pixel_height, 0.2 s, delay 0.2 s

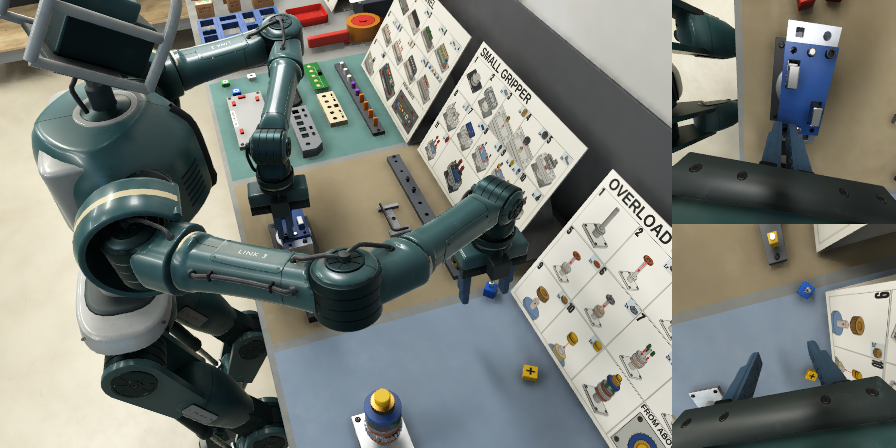R 197 830 681, 0 100 -1, 97 0 26, 63. L -161 848 870, 0 100 -1, 99 0 15, 8. Base. Camera 938, -5 69 72, 100 7 0

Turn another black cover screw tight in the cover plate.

R483289108 L284230092500500500515 B500500500
